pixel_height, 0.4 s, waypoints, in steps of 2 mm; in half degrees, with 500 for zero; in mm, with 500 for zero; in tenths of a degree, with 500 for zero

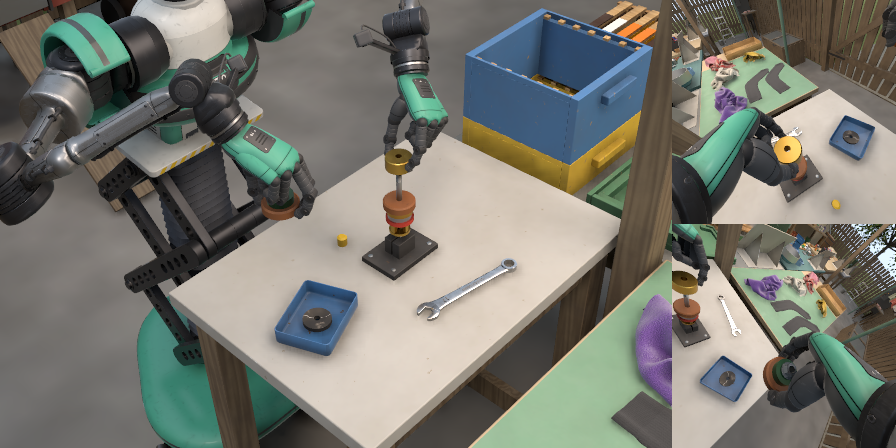R -127 825 1039, 0 100 1, 94 0 -34, 50, tips 16 13 124, 24 78 126, 6 78 126, -10 43 56, -22 42 51. L 57 903 1245, -35 91 -24, -57 0 82, 26, tips 15 -18 124, 15 -73 125, 7 -45 62, -10 -43 56, -22 -42 51. Base. Camera 1941, -4 64 77, 100 6 0

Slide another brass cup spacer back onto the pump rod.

R280200559500499501486t501518497i499491499m500491498r500500500l500500500 L400159516499500498485t501482497i502517496m500500500r500500500l501501501 B500500500
